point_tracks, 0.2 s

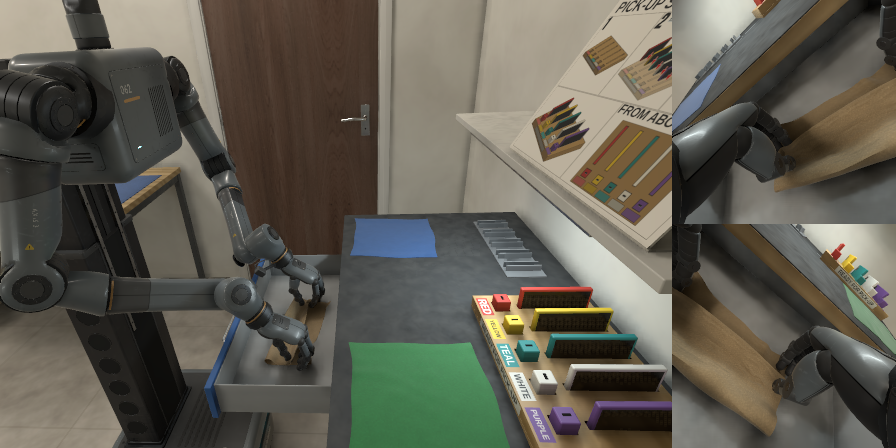R -101 314 888, 4 89 45, 100 -1 -7, 14, tips 17 33 123, 25 64 125, 6 64 124, -14 65 122. L -83 222 1068, 4 89 46, -100 1 6, 14, tips 17 -32 123, 25 -61 125, 6 -65 126, -14 -66 122. Base. Camera 1379, -5 -89 -45
0: (287.7, 315.3, 0.834)
1: (285.5, 354.5, 0.889)
2: (299.8, 354.6, 0.887)
3: (0.017, 0.033, 0.123)
4: (0.025, 0.064, 0.125)
5: (0.006, 0.064, 0.124)
6: (-0.014, 0.065, 0.122)
10: (302.8, 265.4, 1.013)
11: (300.1, 300.3, 1.069)
12: (312.0, 300.3, 1.067)
13: (0.017, -0.032, 0.123)
14: (0.025, -0.061, 0.125)
15: (0.006, -0.065, 0.126)
16: (-0.014, -0.066, 0.122)
base: (0.000, 0.000, 0.000)

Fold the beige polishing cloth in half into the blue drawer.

0: (289.3, 315.3, 0.834)
1: (281.7, 354.5, 0.890)
2: (306.7, 354.7, 0.886)
3: (0.017, 0.018, 0.123)
4: (0.026, 0.075, 0.125)
5: (0.006, 0.075, 0.124)
6: (-0.015, 0.072, 0.121)
10: (304.1, 265.4, 1.012)
11: (296.4, 300.3, 1.069)
12: (318.0, 300.3, 1.065)
13: (0.017, -0.017, 0.123)
14: (0.026, -0.075, 0.124)
15: (0.006, -0.078, 0.123)
16: (-0.015, -0.074, 0.122)
